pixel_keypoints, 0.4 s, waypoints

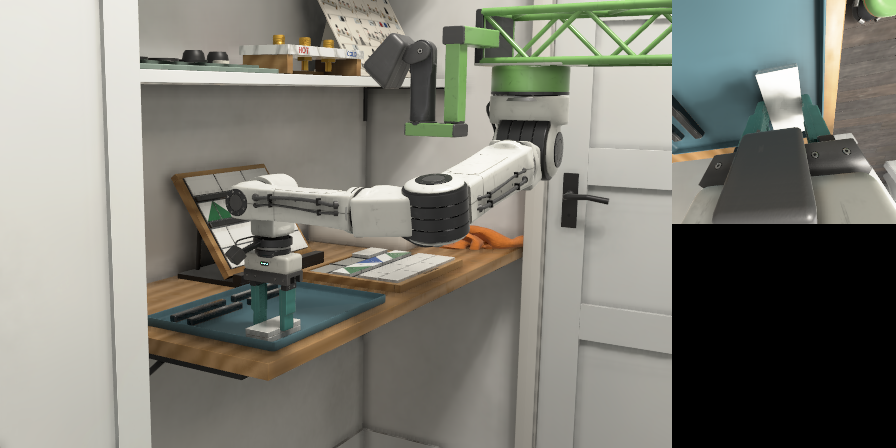R -112 172 1486, -1 99 16, 85 9 -52, 48. Base. Camera 438, 1 -99 -16

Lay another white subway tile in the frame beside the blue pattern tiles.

R437526502424621500450628503 B500500500
